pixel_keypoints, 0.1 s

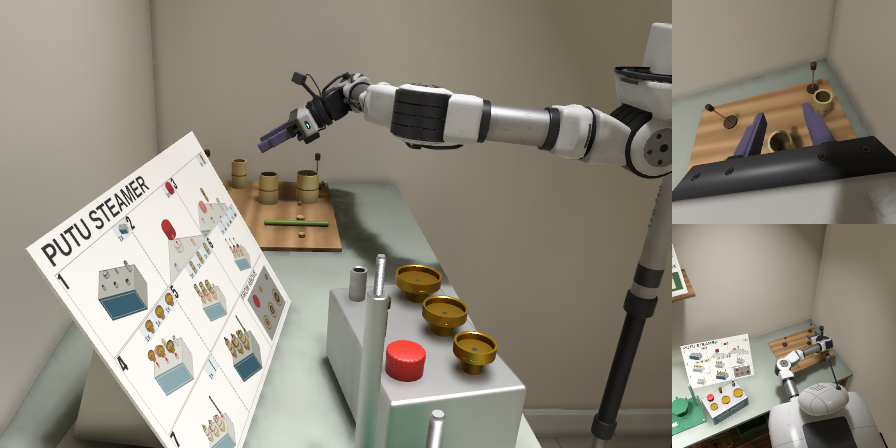R -155 -178 1333, -87 46 15, -4 -37 93, 51. Camera 473, 6 -93 -37

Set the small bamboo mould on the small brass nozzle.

R466342531418384534422373532
